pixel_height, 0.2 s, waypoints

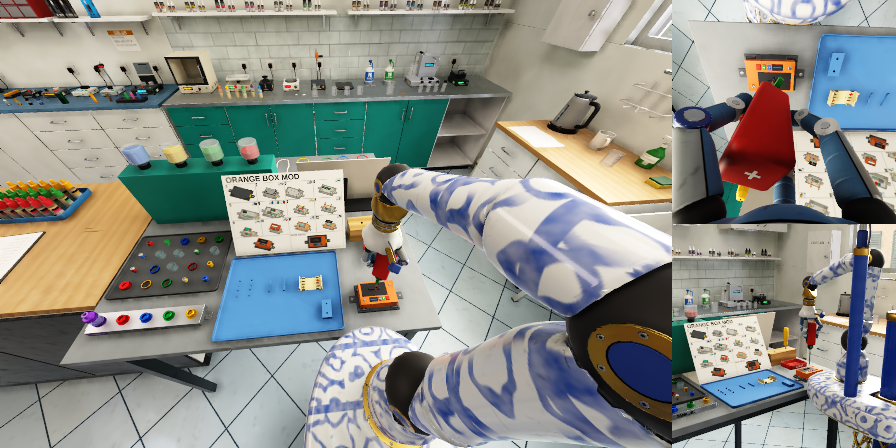R 102 496 327, -2 100 1, -92 -2 39, 24, tips 0 -47 146, 4 5 145, -5 4 145. Base. Camera 716, 0 73 68, 100 0 0

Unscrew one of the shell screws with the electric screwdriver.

R384253222500534500515t500544483i462475451m539476454 B500500500
